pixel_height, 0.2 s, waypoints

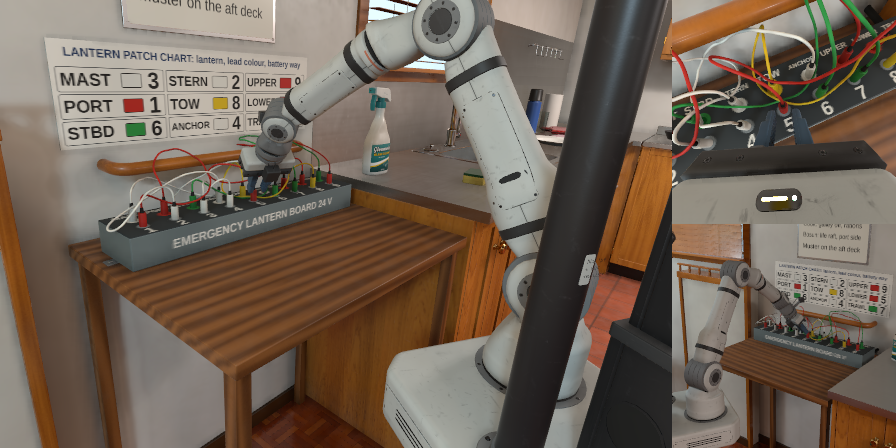R -170 280 1024, -31 77 56, 87 -1 49, 22. Base. Camera 392, 2 33 94, 100 -6 0

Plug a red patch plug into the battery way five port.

R261171154500500500500 B500500500
